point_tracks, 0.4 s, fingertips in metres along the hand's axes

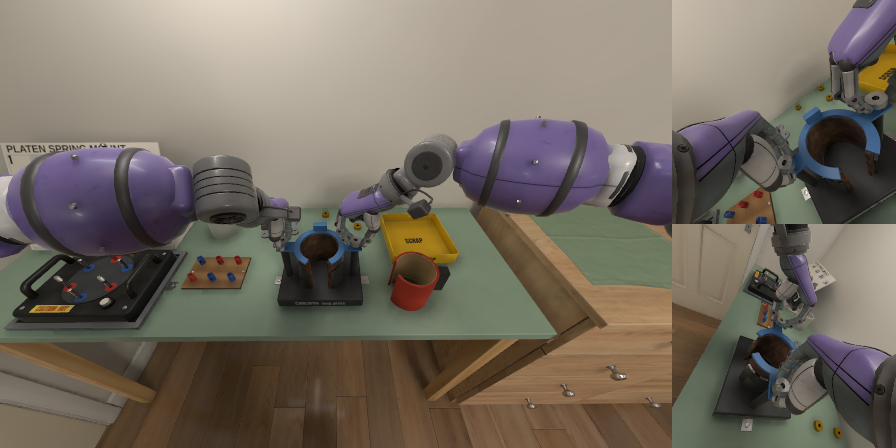R 44 34 487, 1 75 67, -94 -23 27, 17, tips 16 32 124, 24 64 125, 6 62 125, -10 43 56. L -116 36 486, 1 75 67, -4 67 -74, 17, tips 16 -30 124, 24 -62 125, 7 -63 125, -10 -42 56. Base. Head 0 42. Camera 1304, 0 -74 -67
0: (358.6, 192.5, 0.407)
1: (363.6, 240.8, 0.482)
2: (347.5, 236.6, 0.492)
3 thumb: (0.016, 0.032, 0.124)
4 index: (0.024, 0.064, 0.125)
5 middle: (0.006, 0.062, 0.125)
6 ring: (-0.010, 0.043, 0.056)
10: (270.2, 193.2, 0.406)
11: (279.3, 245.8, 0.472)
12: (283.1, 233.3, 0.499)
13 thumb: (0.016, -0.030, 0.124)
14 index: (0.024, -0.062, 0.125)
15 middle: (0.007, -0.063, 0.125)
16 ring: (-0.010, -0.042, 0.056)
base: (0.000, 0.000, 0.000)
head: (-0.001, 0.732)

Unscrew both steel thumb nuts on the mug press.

0: (359.5, 192.2, 0.407)
1: (360.0, 236.6, 0.491)
2: (350.7, 239.8, 0.484)
3 thumb: (0.016, 0.031, 0.124)
4 index: (0.024, 0.065, 0.125)
5 middle: (0.005, 0.063, 0.125)
6 ring: (-0.011, 0.043, 0.056)
10: (270.3, 193.3, 0.406)
11: (283.8, 242.6, 0.479)
12: (277.7, 236.8, 0.492)
13 thumb: (0.015, -0.030, 0.124)
14 index: (0.024, -0.063, 0.125)
15 middle: (0.007, -0.064, 0.125)
